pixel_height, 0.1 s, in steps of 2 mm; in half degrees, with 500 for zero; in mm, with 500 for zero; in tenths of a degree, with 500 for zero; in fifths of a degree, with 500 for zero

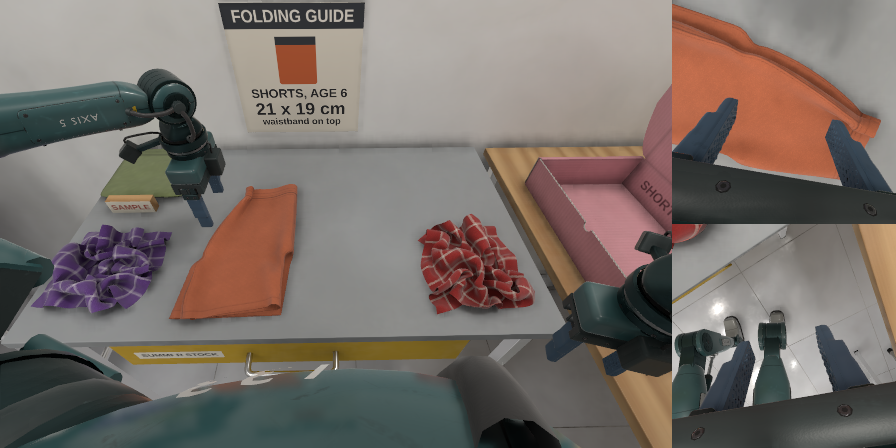R 306 407 145, 1 100 0, 96 -1 -26, 56. L -234 426 437, 1 100 1, -2 -1 100, 80. Base. Head 22 48. Camera 1318, 0 74 67, 100 0 0

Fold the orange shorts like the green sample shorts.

R583356456 L222197442499500500497 B500500500
